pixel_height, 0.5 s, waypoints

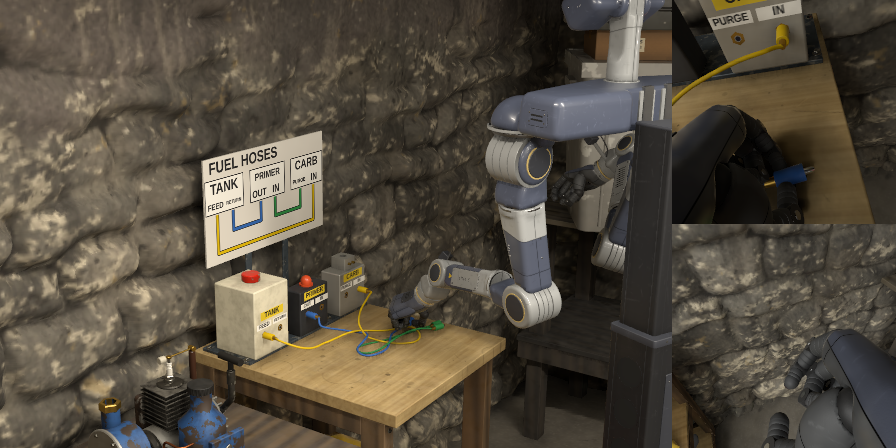R 568 646 2409, -59 79 -17, -27 1 96, 13, tips 18 27 106, 18 67 108, 6 44 74, -10 40 66, -21 39 59. L 178 910 2231, 13 91 40, 95 0 -33, 2, tips 18 -33 106, 18 -57 108, 7 -43 71, -10 -40 64, -21 -39 57. Base. Camera 907, 0 28 96, 100 0 0

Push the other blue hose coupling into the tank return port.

R556203261500500500501i500500500m500500499r500500500l500500500 L408323004500500499498t501490495i502511494m500500495r500500496l500500497 B500500500
